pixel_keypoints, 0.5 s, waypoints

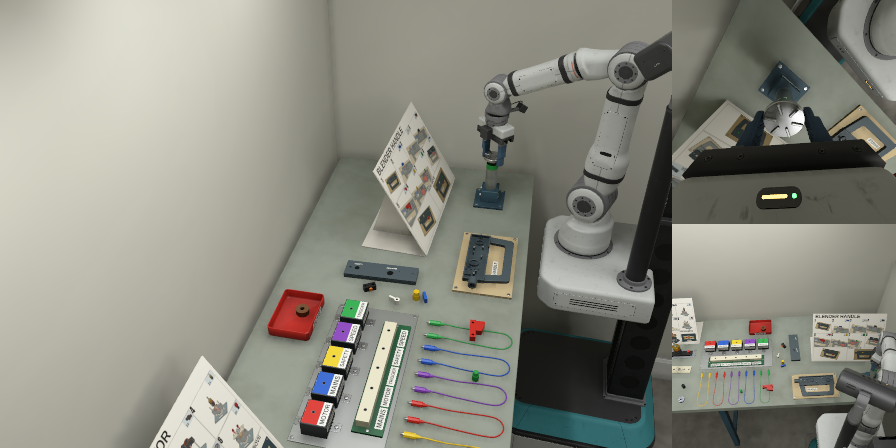R 472 -200 2114, 5 81 59, 49 50 -72, 55. Base. Camera 1269, -5 -80 -59

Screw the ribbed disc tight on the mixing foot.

R658346500659393498651407502 B500500500
